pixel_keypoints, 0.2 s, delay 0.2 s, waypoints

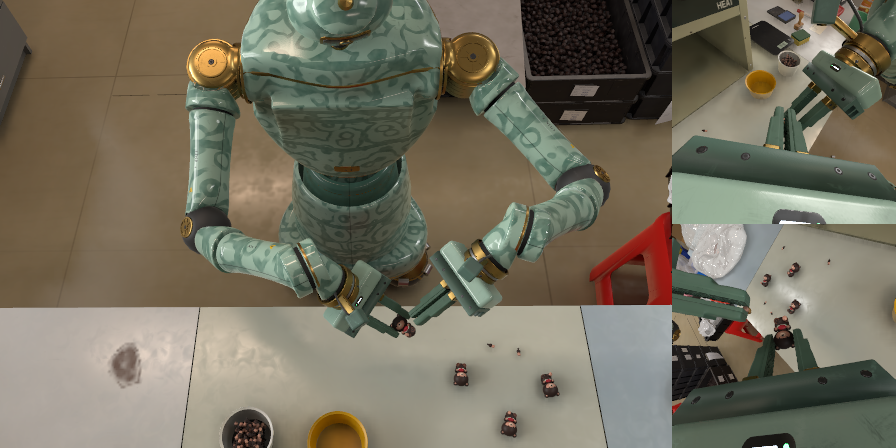R 103 166 1024, 73 48 50, -54 84 -1, 26. L 134 145 964, -68 64 36, -47 -75 46, 4. Camera 1908, -5 -49 -87

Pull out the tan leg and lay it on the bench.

R509601499563637500556652500 L640563498580625497586639500
